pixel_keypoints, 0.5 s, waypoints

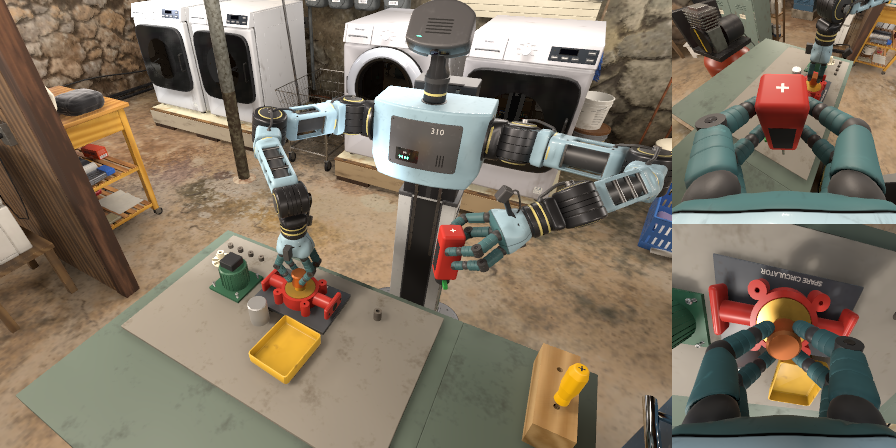R -92 125 943, 2 80 61, 95 18 -26, 18, tips 18 -17 130, 19 17 130, -19 16 130, -19 -16 130. L 219 45 714, -89 35 29, 3 -60 80, 35, tips 19 24 130, 19 -27 131, -19 -27 131, -19 24 131. Base. Camera 766, -2 -80 -60

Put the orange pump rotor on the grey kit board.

R458510489458565487466568492t500517492i500474488m500475487r500525488 L680501499613524491617545508t500469485i498546472m498546472r498456473 B500500500
